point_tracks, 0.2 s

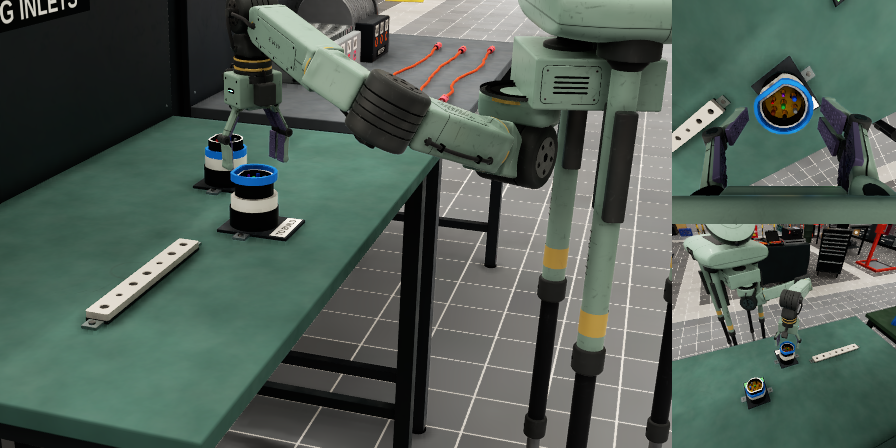R -140 -113 1680, -2 93 36, 81 -20 56, 89. Base. Camera 1460, 2 -94 -35
0: (252.1, 87.1, 1.638)
1: (225.0, 161.5, 1.650)
2: (279.4, 151.4, 1.711)
base: (0.000, 0.000, 0.000)

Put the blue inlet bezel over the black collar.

0: (252.1, 87.5, 1.638)
1: (229.7, 161.3, 1.655)
2: (275.6, 152.8, 1.706)
